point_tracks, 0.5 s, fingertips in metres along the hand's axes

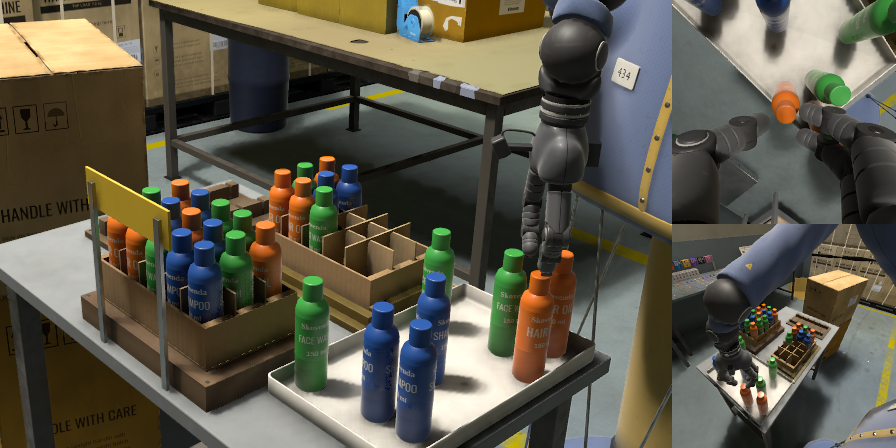R 273 35 1197, -4 92 40, 7 -40 91, 30, tips 0 -27 176, 15 25 178, -15 26 178. Base. Camera 706, 3 -91 -40
0: (556.2, 163.3, 1.148)
1: (546.5, 258.0, 1.174)
2: (541.4, 241.8, 1.219)
3 thumb: (0.000, -0.027, 0.176)
4 index: (0.015, 0.025, 0.178)
5 middle: (-0.015, 0.026, 0.178)
base: (0.000, 0.000, 0.000)

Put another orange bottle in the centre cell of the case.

0: (551.9, 187.5, 1.161)
1: (543.1, 280.4, 1.188)
2: (538.2, 263.4, 1.233)
